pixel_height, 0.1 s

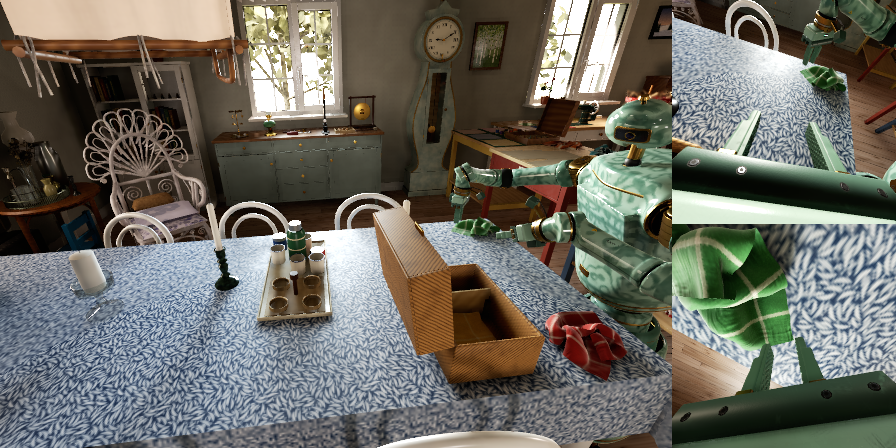R 523 621 1277, -1 100 1, -58 0 -82, 30. L 533 488 883, -20 53 83, 97 1 23, 60. Base. Camera 683, -1 44 90, 100 3 0

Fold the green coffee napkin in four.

R457219057499501500500 L509233196 B500500500
